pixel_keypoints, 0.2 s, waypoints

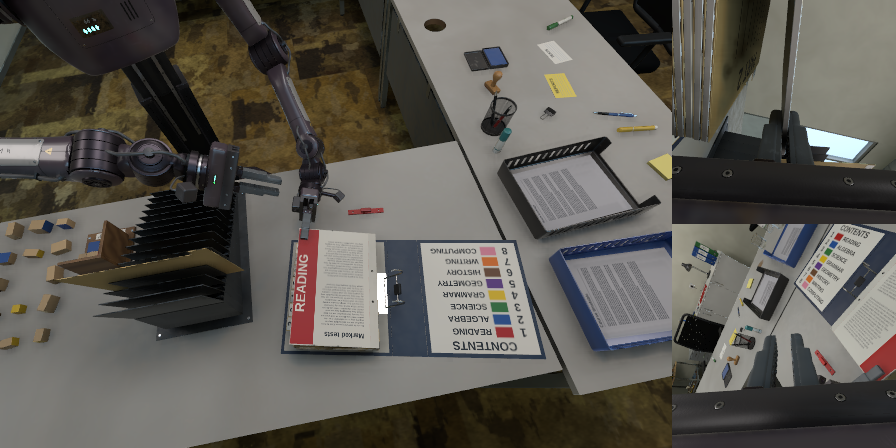R -120 -74 619, 93 14 35, -28 88 38, 13. L -85 33 859, -8 88 -46, 12 -45 -88, 4. Base. Camera 1616, -5 -45 -89

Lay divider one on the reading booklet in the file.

R355440459425443482422467477 L474462506469516510469520501 B500500500
